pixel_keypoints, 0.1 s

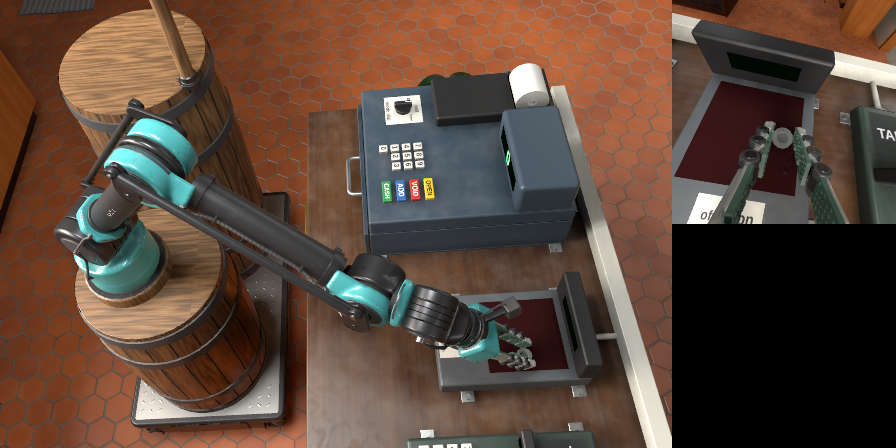R 333 229 1114, 73 35 58, 2 84 -54, 26. Camera 1156, -10 -54 -84

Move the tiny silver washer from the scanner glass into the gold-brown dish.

R639653489678666487681695492
